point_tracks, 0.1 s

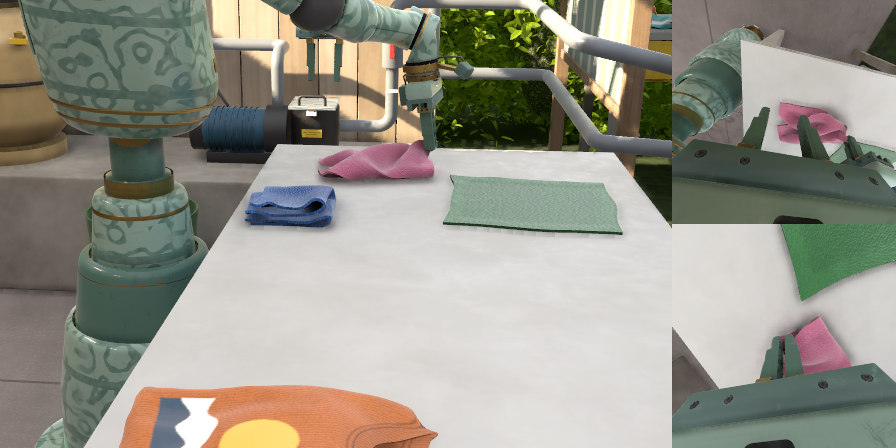R 178 -153 1705, 14 95 28, -28 31 -91, 5. L -24 -298 1811, -2 99 11, 99 3 -11, 40. Base. Camera 1269, 0 -94 -33
0: (422.1, 78.7, 1.671)
1: (430.6, 140.3, 1.717)
2: (428.1, 143.4, 1.694)
10: (324.4, 13.3, 1.797)
11: (338.2, 74.5, 1.808)
12: (308.4, 74.1, 1.814)
base: (0.000, 0.000, 0.000)

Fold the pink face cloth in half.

0: (422.1, 78.6, 1.671)
1: (430.3, 140.6, 1.714)
2: (428.3, 143.0, 1.696)
10: (324.0, 23.0, 1.781)
11: (338.5, 84.7, 1.794)
12: (308.5, 84.4, 1.800)
